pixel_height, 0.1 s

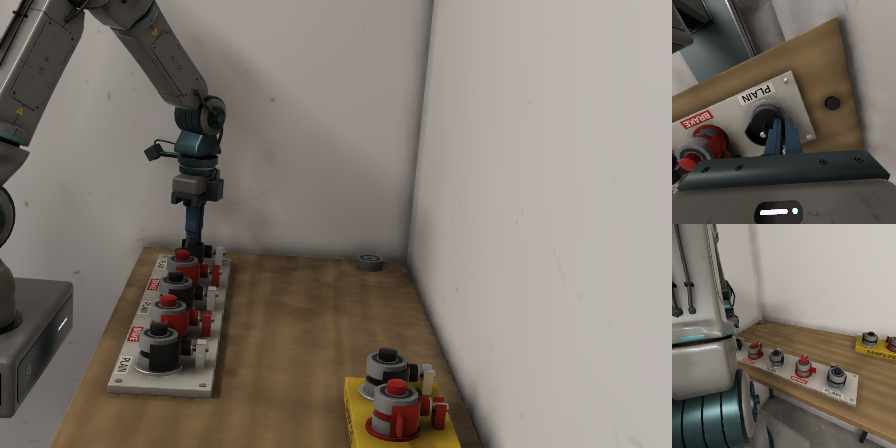R -212 488 1746, -1 100 1, 25 -1 97, 4. Camera 543, 2 24 97, 100 -8 0

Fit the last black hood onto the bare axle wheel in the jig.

R192238055500500500511
